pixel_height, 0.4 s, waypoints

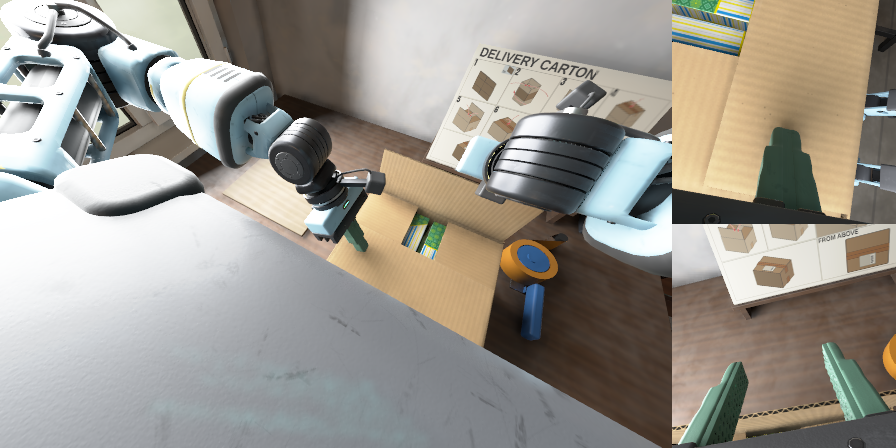R 264 275 287, 38 65 65, 86 0 -50, 60. L 48 388 202, 46 85 -26, -50 1 -86, 0. Base. Head 31 57. Camera 574, 0 84 54, 100 0 0

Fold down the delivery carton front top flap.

R476186264480500512500 L359244183500500501501
